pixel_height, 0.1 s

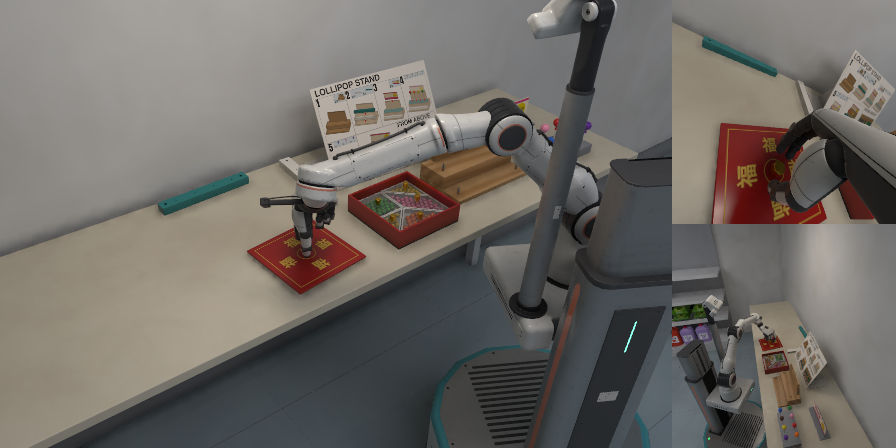R -69 995 1303, 0 100 0, -10 0 99, 50, tips 21 31 176, 34 102 178, 9 103 178, -14 57 94, -30 56 84. Base. Camera 1045, 1 58 81, 100 -1 0

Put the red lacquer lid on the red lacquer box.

R304242047500500500499t500500500i500500500r500500500l500500500 B500500500
